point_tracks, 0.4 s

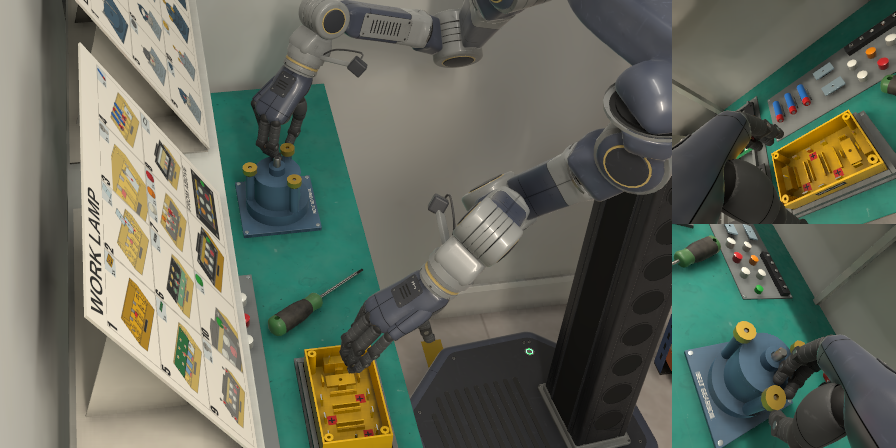R -90 -134 1932, -3 71 70, -67 51 -54, 21, tips 12 31 122, 24 71 125, 6 62 124, -10 42 56, -22 42 51. L 73 166 1552, -3 71 70, 96 -17 21, 96, tips 15 12 123, 21 -106 124, 4 -106 125, -13 -107 122, -28 -104 102. Base. Camera 2146, 3 -71 -70
0: (282.5, 90.3, 1.848)
1: (291.0, 139.9, 1.943)
2: (274.7, 151.1, 1.921)
3: (0.012, 0.031, 0.122)
4: (0.024, 0.071, 0.125)
5: (0.006, 0.062, 0.124)
6: (-0.010, 0.042, 0.056)
7: (-0.022, 0.042, 0.051)
10: (393.4, 284.7, 1.467)
11: (427.2, 334.9, 1.564)
12: (347.4, 350.8, 1.540)
13: (0.015, 0.012, 0.123)
14: (0.021, -0.106, 0.124)
15: (0.004, -0.106, 0.125)
16: (-0.013, -0.107, 0.122)
17: (-0.028, -0.104, 0.102)
base: (0.000, 0.000, 0.000)

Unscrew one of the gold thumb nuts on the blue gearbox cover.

0: (281.6, 91.3, 1.847)
1: (293.9, 147.0, 1.931)
2: (270.9, 145.7, 1.932)
3: (0.013, 0.032, 0.122)
4: (0.023, 0.072, 0.126)
5: (0.006, 0.061, 0.123)
6: (-0.010, 0.043, 0.056)
7: (-0.021, 0.041, 0.052)
10: (392.9, 284.9, 1.467)
11: (426.9, 335.0, 1.564)
12: (347.0, 351.0, 1.540)
base: (0.000, 0.000, -0.001)
